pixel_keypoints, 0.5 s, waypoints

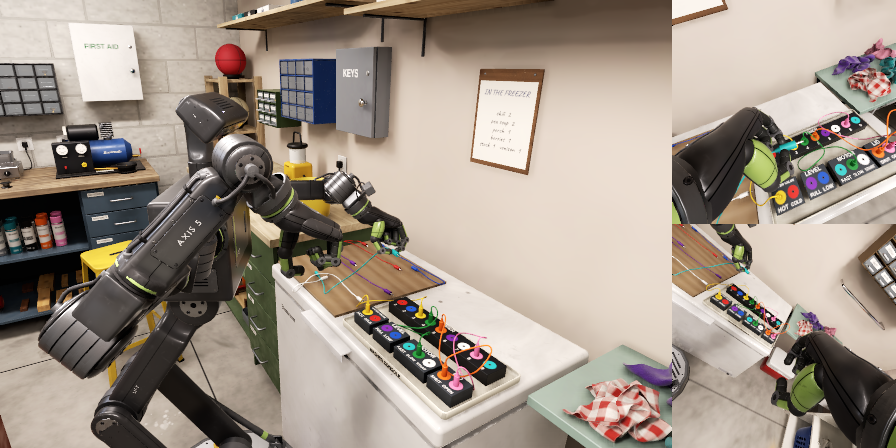R -39 81 683, 0 94 35, 86 -18 48, 12, tips 18 28 106, 18 66 107, 6 44 74, -10 41 66, -22 39 59. L 147 81 1099, 20 98 -4, -88 16 -44, 1, tips 18 -35 106, 19 -56 108, 6 -45 63, -11 -43 56, -22 -42 51. Base. Camera 686, 0 -94 -34

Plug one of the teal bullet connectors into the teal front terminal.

R474467501465580499485572502i500500500m500500500r500500500l500500500 L547477500555547502559546499t501493497i502508496m500500500r500500500l500500500 B500500490
